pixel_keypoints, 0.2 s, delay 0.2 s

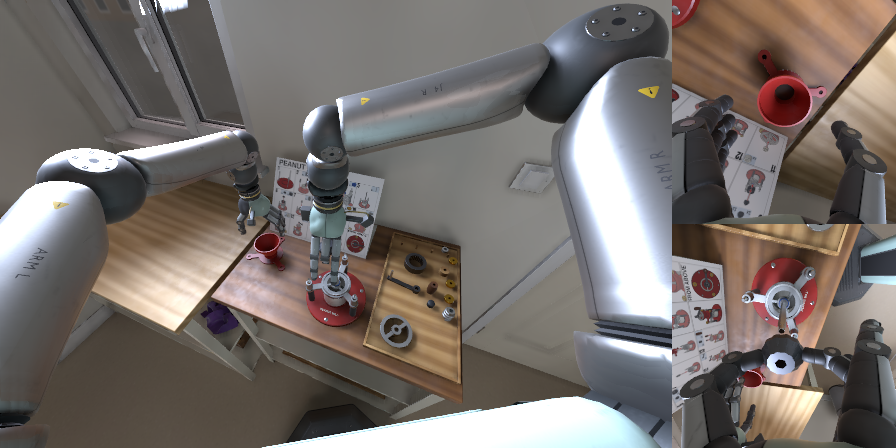R -19 61 562, -2 69 73, -11 72 -69, 38, tips 0 -30 130, 23 89 140, 0 26 131, -23 78 145. L -248 18 761, 0 70 72, -100 7 -6, 113, tips 0 66 145, 23 -65 147, 0 -65 147, -23 -65 147. Base. Camera 699, 0 -70 -71

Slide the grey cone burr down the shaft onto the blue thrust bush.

R498497496501529498499551522t500522487i500502499m500470483r500500499 L417466500405508499447504500t500500500i500500500m500499500r500500500 B500500500
